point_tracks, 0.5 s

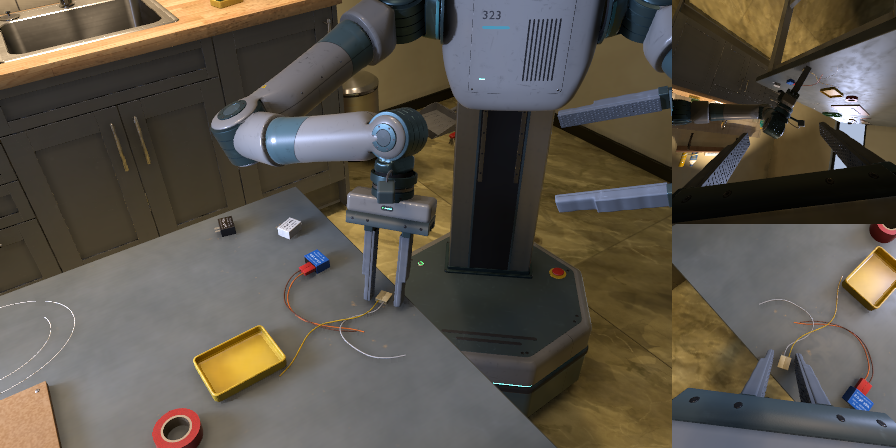R 77 112 944, -5 94 34, -93 -16 32, 38. L 296 -84 752, -85 9 52, -22 83 -51, 128. Camera 679, -8 -80 -60
0: (389.0, 222.6, 0.903)
1: (400.8, 296.7, 0.935)
2: (366.0, 289.4, 0.954)
10: (675.4, 141.8, 0.690)
11: (566.2, 204.7, 0.714)
12: (568.1, 114.4, 0.790)

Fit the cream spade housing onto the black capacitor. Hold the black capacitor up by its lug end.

0: (370.4, 194.3, 0.905)
1: (384.8, 268.3, 0.939)
2: (349.8, 263.1, 0.955)
10: (591.2, 159.4, 0.712)
11: (484.0, 213.4, 0.742)
12: (513.9, 152.2, 0.839)
